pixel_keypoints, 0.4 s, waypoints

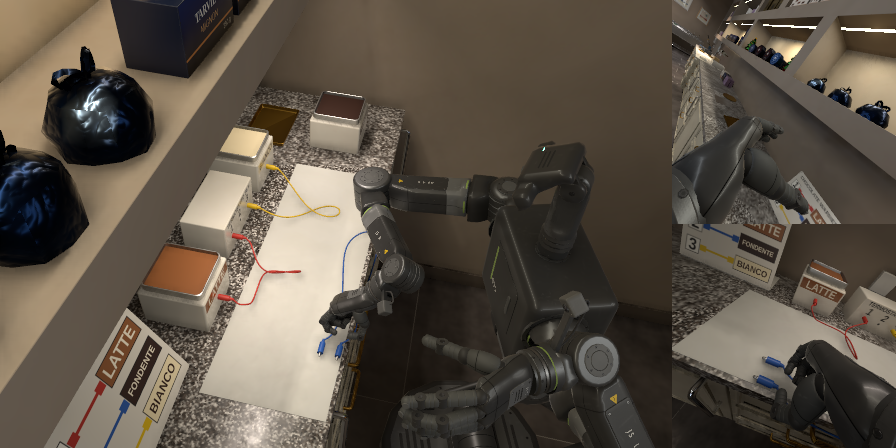R 14 260 1314, -12 87 47, -97 -21 15, 12, tips 17 27 106, 17 66 108, 6 43 74, -10 40 66, -22 39 60. L 109 189 733, -94 -14 30, 33 -50 80, 96, tips 15 12 123, 21 -106 124, 4 -106 125, -13 -107 122, -28 -104 102. Base. Camera 2046, 4 -70 -71

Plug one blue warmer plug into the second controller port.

R512630503512695503498690503t500500500i500500500m500500500r500500500l500500500 L681751500593673500574769500 B500500500
